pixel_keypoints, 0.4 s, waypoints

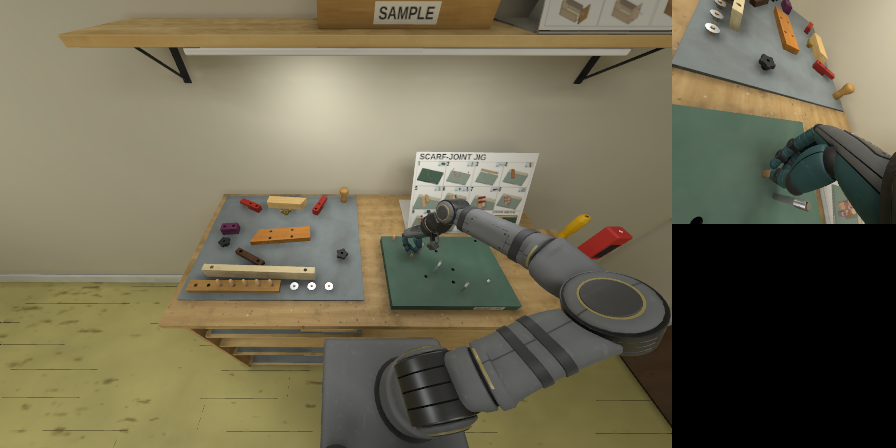R 253 88 743, 20 78 59, -68 -32 66, 0, tips 13 35 103, 20 45 105, 5 43 102. Base. Head 0 49. Camera 1542, 0 -66 -75

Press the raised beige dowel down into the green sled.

R575488471580536464569528483t500488501i500509500m501512503 B500500500
